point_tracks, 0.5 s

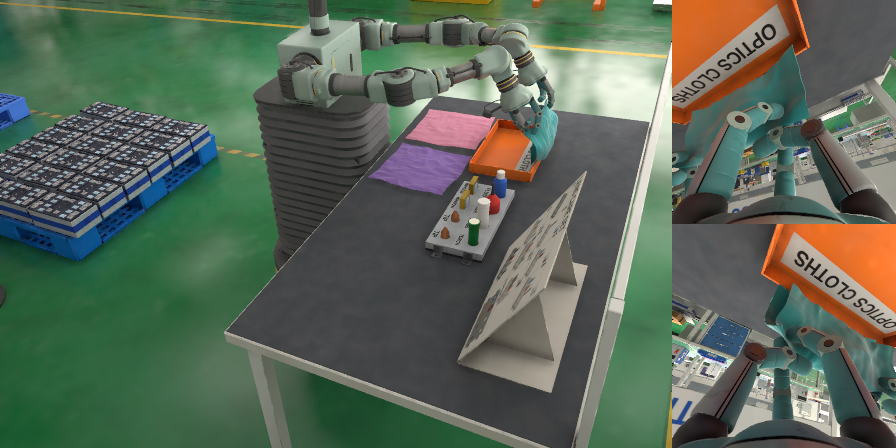R 580 -273 1764, 53 80 28, 47 -55 70, 10, tips 0 23 114, 10 6 147, -4 -2 143. L 670 -378 1896, 53 80 28, 47 -55 69, 12, tips 0 -26 108, 8 -4 146, -7 -1 146. Base. Camera 990, -9 -81 -58
0: (513.1, 95.6, 1.731)
1: (529.8, 132.8, 1.754)
2: (532.2, 128.4, 1.775)
3: (0.000, 0.023, 0.114)
4: (0.010, 0.006, 0.147)
5: (-0.004, -0.002, 0.143)
10: (529.2, 71.0, 1.862)
11: (546.8, 101.9, 1.907)
12: (544.5, 106.1, 1.884)
13: (0.000, -0.026, 0.108)
14: (0.008, -0.004, 0.146)
15: (-0.007, -0.001, 0.146)
base: (0.000, 0.000, 0.000)

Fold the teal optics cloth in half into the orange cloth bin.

0: (513.1, 95.9, 1.731)
1: (530.3, 132.4, 1.757)
2: (531.9, 129.4, 1.771)
4: (0.004, 0.002, 0.144)
5: (-0.001, 0.001, 0.142)
10: (529.2, 71.4, 1.863)
11: (546.3, 103.1, 1.904)
12: (544.9, 105.7, 1.889)
14: (0.004, -0.002, 0.144)
15: (-0.006, -0.004, 0.145)
